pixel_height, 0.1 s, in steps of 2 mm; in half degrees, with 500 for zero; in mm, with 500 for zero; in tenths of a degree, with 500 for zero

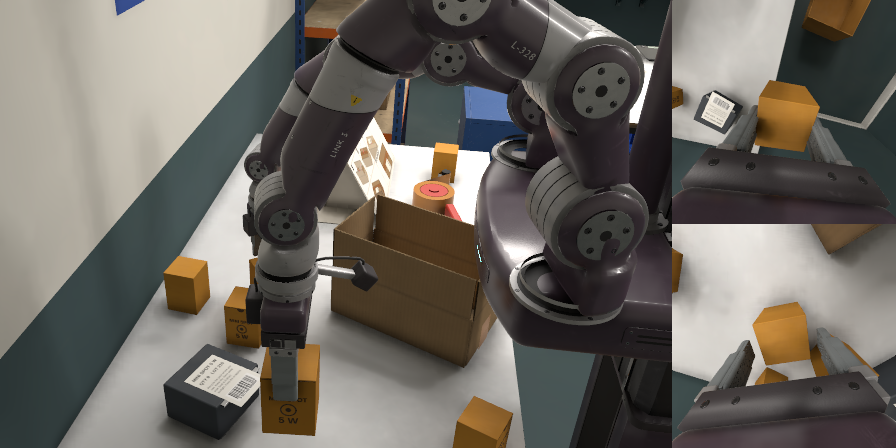R -119 771 1153, 0 100 0, 47 0 -88, 88. L -43 570 618, 1 100 0, -5 0 -100, 65. Base. Camera 1630, 1 51 86, 100 -3 0

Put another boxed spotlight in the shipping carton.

R268268419499500501488 L288367530500500500492 B500500500
